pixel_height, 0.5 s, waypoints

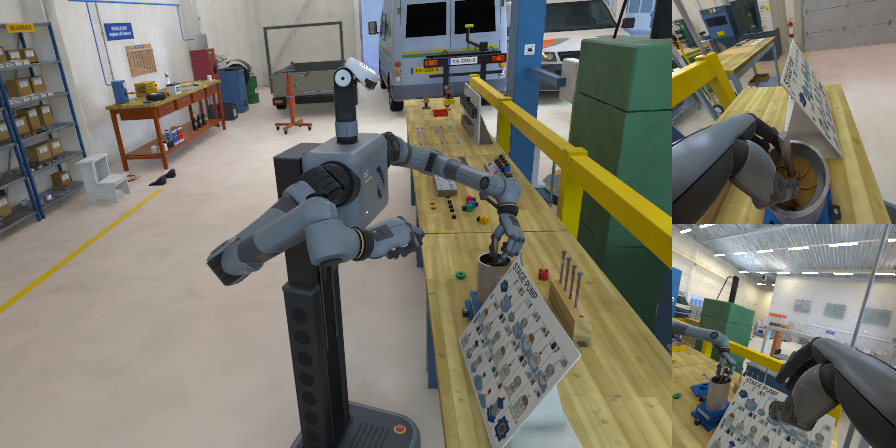R 110 460 958, 37 74 56, 84 -52 14, 24, tips 17 26 124, 25 67 125, 6 67 125, -13 40 66. L 456 718 1394, -43 90 -11, -38 -7 92, 15, tips 17 -24 124, 25 -69 125, 6 -43 75, -13 -41 71. Base. Camera 933, -3 38 92, 100 7 0

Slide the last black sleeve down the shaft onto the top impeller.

R401247473500500500501t500500500i500501500m500501500r500500500 L513232281500500500501t500500500i500500500m500500500r500501496 B500500500
